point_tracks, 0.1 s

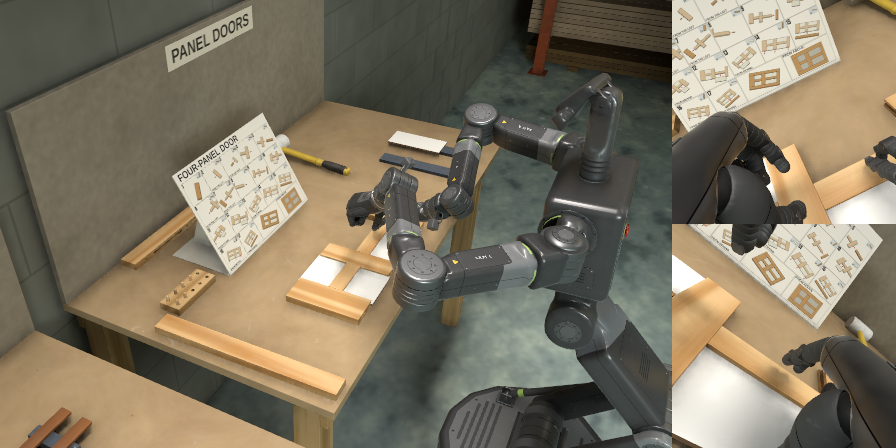R 163 34 1835, -28 70 66, -85 -50 18, 96, tips 16 -13 123, 24 105 124, 6 106 125, -10 40 66, -21 39 59. L 80 -3 1711, 11 64 76, 89 28 -37, 17, tips 15 -24 124, 15 -69 125, 6 -43 74, -10 -41 66, -22 -39 59. Base. Camera 1100, 1 -82 -57
0: (408.5, 204.3, 1.756)
1: (411.2, 245.9, 1.824)
2: (375.5, 224.7, 1.845)
3: (0.016, -0.013, 0.123)
4: (0.024, 0.105, 0.124)
5: (0.006, 0.106, 0.125)
6: (-0.010, 0.040, 0.066)
7: (-0.021, 0.039, 0.059)
10: (362.1, 190.5, 1.620)
11: (372.2, 223.8, 1.704)
12: (359.5, 219.9, 1.717)
13: (0.015, -0.024, 0.124)
14: (0.015, -0.069, 0.125)
15: (0.006, -0.043, 0.074)
16: (-0.010, -0.041, 0.066)
17: (-0.022, -0.039, 0.059)
base: (0.000, 0.000, 0.000)

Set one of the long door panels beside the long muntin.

0: (409.7, 203.0, 1.752)
1: (412.3, 244.6, 1.821)
2: (376.6, 223.5, 1.841)
3: (0.016, -0.012, 0.123)
4: (0.024, 0.105, 0.125)
10: (362.1, 190.4, 1.620)
11: (372.2, 223.8, 1.704)
12: (359.5, 219.9, 1.717)
17: (-0.021, -0.039, 0.059)
